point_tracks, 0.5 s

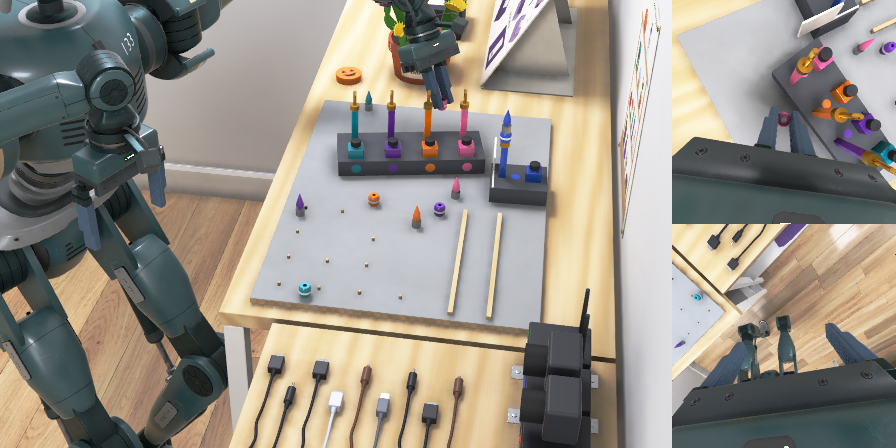R -281 -8 1497, 1 81 59, -60 48 -64, 110. L 202 -236 2130, 30 92 27, -75 40 -53, 17. Base. Camera 1967, -1 -81 -59
0: (113.8, 140.9, 1.426)
1: (159.2, 194.8, 1.538)
2: (88.7, 240.7, 1.455)
10: (424.0, 38.2, 2.098)
11: (434.6, 102.1, 2.120)
12: (448.1, 95.5, 2.140)
base: (0.000, 0.000, 0.000)

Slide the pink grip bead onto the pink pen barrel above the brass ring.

0: (113.7, 140.7, 1.426)
1: (159.2, 194.6, 1.538)
2: (88.7, 240.5, 1.455)
10: (434.4, 13.5, 2.009)
11: (455.0, 76.0, 2.045)
12: (459.6, 71.4, 2.059)
